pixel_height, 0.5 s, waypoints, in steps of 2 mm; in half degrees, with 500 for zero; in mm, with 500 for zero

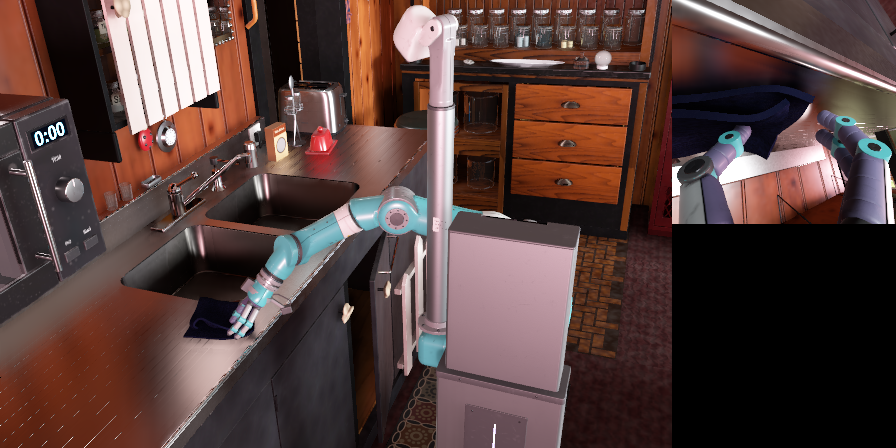R -302 906 1304, -66 72 -24, 19 -14 -97, 58, tips 0 -37 122, 10 35 123, -10 35 123. Camera 1839, -3 45 89, 100 7 0

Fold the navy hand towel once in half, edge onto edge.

R233324465499506500485t500510499i500491499m500491499
